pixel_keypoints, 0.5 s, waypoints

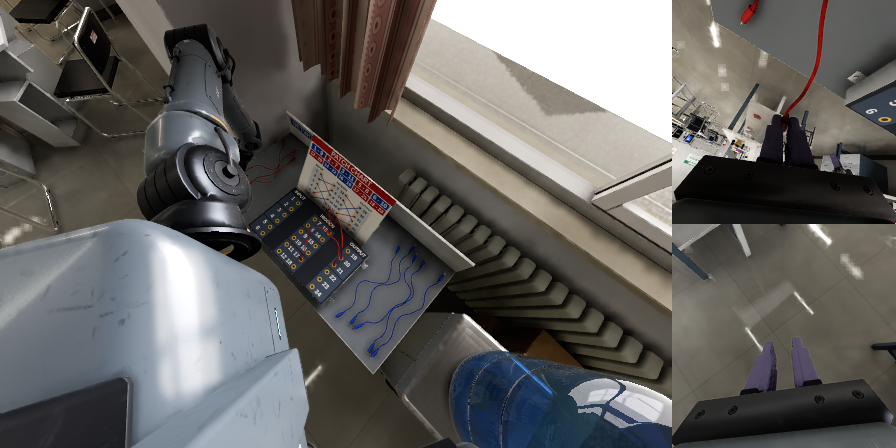R -430 471 810, -51 40 77, -29 -91 28, 24. L -436 -118 897, -49 68 54, 82 57 3, 10. Base. Head 74 69. Camera 1745, 0 -36 -93

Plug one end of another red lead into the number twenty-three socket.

R385695500 L384423355377468351371466337 B500500500
